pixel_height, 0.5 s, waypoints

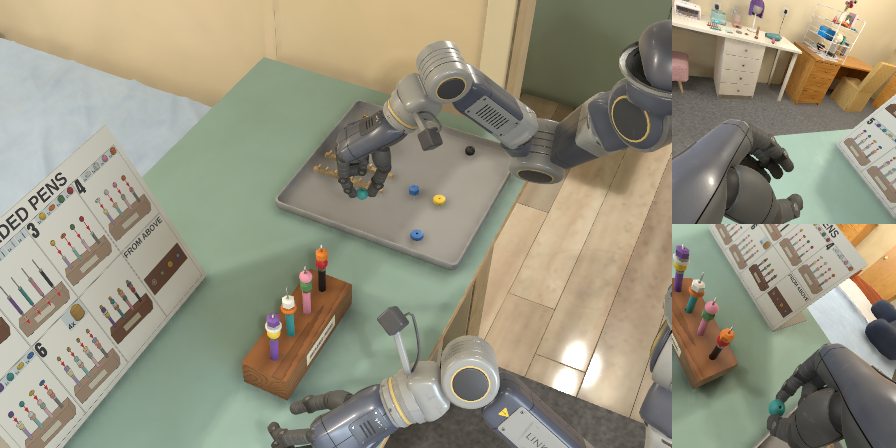R 39 943 1042, 0 100 1, -100 0 -4, 5, tips 15 31 125, 16 60 126, 7 44 67, -10 41 60, -22 41 55. L -59 951 629, -68 57 46, 56 0 83, 25, tips 15 -27 124, 21 -66 125, 4 -67 125, -12 -67 122, -27 -69 109. Base. Camera 1111, 0 70 72, 100 0 0

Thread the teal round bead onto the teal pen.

R321225188499494500495t501506498i501495498m500500500r500500500l501499501 L288420160t500500500i500499500m500501500r500500500l500500500 B500500500
